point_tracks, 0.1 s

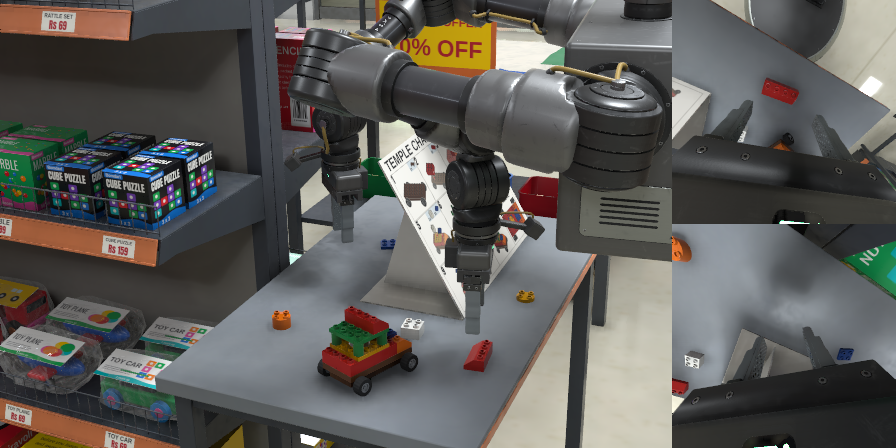R 12 10 1789, 3 93 37, -25 -36 90, 51. L 211 133 1500, 4 93 37, -20 37 -91, 84. Base. Camera 788, -4 -92 -38
0: (340.0, 165.5, 1.744)
1: (347.0, 235.8, 1.757)
2: (336.8, 221.6, 1.821)
10: (475.2, 237.5, 1.455)
11: (471.5, 326.5, 1.453)
12: (476.5, 295.5, 1.547)
base: (0.000, 0.000, 0.000)

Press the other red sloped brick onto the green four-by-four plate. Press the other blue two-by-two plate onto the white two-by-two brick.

0: (355.6, 160.0, 1.794)
1: (360.8, 228.5, 1.807)
2: (353.3, 214.6, 1.872)
10: (480.7, 253.3, 1.470)
11: (472.9, 341.0, 1.471)
12: (485.9, 309.7, 1.561)
